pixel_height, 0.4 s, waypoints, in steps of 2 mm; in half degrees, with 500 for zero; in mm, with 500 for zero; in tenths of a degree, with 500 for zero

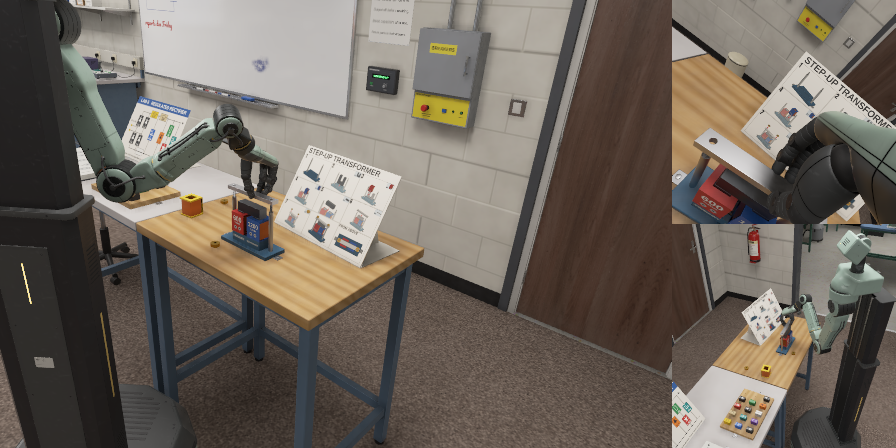R -205 498 1341, -2 100 1, 63 1 78, 20, tips 19 36 149, 31 75 150, 8 75 149, -14 51 67. Base. Camera 1569, 3 40 92, 100 -7 0

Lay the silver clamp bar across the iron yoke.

R256192533500500500485t503529490i498485495m499488495r500499501 B500500500
